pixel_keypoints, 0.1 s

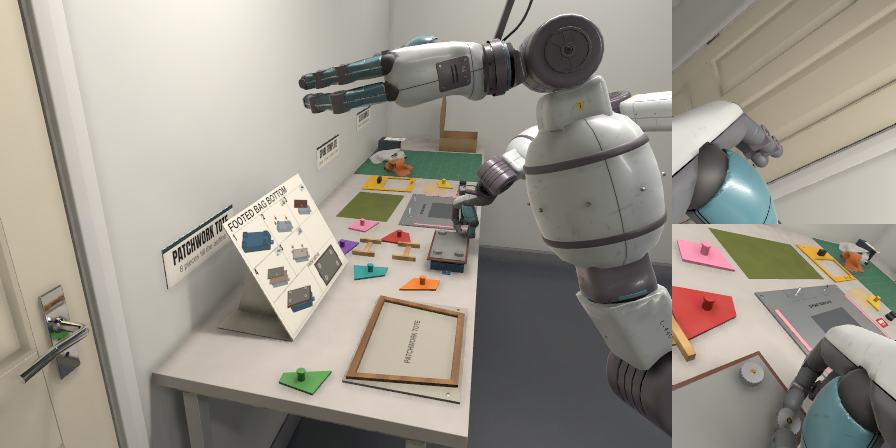R 396 36 1521, 0 94 35, -21 -34 92, 9, tips 24 37 133, 27 76 135, 9 56 79. L 19 -199 643, -73 -16 67, 65 -45 61, 119, tips 21 14 152, 30 -130 154, 6 -130 154. Base. Camera 636, -1 -93 -36

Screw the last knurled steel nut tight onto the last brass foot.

R628461499625517502625514496t500506498i501493497m500500500 L590266500544255500478297501t500500500i500500500m500500500 B500500500
